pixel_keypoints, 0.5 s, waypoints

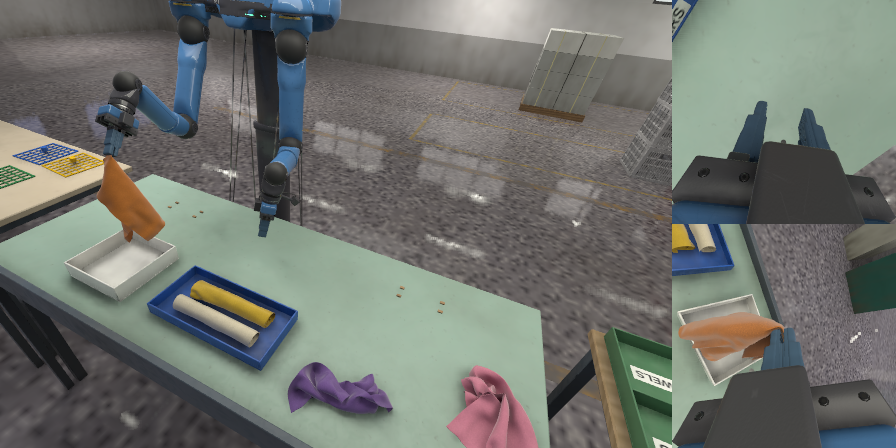R -648 -208 937, -7 97 -24, -37 -25 -90, 3. L -261 21 1164, -30 83 48, -15 -53 83, 39. Base. Camera 824, 8 -81 -58

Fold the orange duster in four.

R291339489288399494278391485 L433464500 B499494477
